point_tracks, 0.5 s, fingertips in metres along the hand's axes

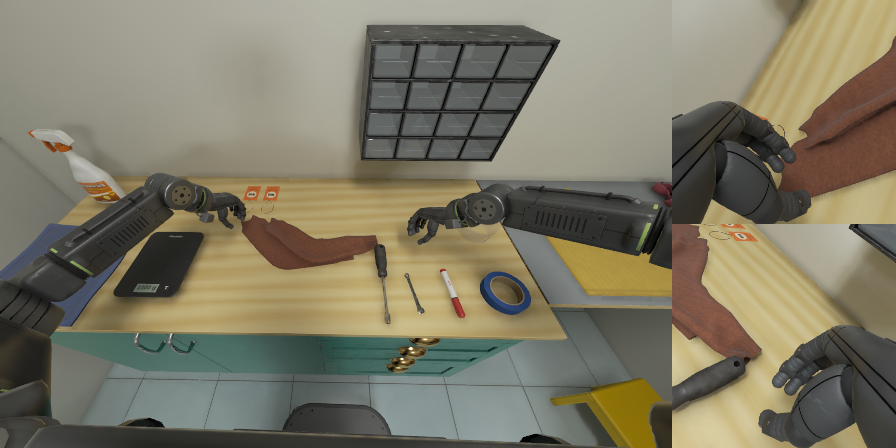R 214 34 630, -23 76 61, -44 -64 63, 22, tips 13 24 104, 17 57 105, 3 60 105, -11 60 102, -23 62 91. L -286 -9 680, 0 67 75, -51 64 -57, 25, tips 13 -21 104, 18 -58 105, 3 -58 105, -11 -58 102, -24 -61 92. Base. Head 2 49. Camera 1502, 0 -66 -75
0: (438.2, 198.5, 0.557)
1: (421.2, 241.2, 0.616)
2: (410.7, 230.5, 0.643)
3 thumb: (0.013, 0.024, 0.104)
4 index: (0.017, 0.057, 0.105)
5 middle: (0.003, 0.060, 0.105)
6 ring: (-0.011, 0.060, 0.102)
7 little: (-0.023, 0.062, 0.091)
10: (219.9, 187.4, 0.590)
11: (228.9, 225.1, 0.667)
12: (240.7, 215.1, 0.693)
13 thumb: (0.013, -0.021, 0.104)
14 index: (0.018, -0.058, 0.105)
15 middle: (0.003, -0.058, 0.105)
16 ring: (-0.011, -0.058, 0.102)
17 little: (-0.024, -0.061, 0.092)
base: (0.000, 0.000, 0.000)
head: (0.031, 0.849)

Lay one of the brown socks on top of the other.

0: (375.8, 202.1, 0.617)
1: (371.5, 238.2, 0.690)
2: (367.6, 225.9, 0.722)
3 thumb: (0.012, 0.019, 0.104)
4 index: (0.017, 0.059, 0.105)
6 ring: (-0.011, 0.061, 0.102)
10: (263.4, 184.4, 0.665)
11: (266.5, 217.9, 0.744)
12: (277.2, 210.0, 0.766)
15 middle: (0.003, -0.058, 0.106)
17 little: (-0.024, -0.060, 0.092)
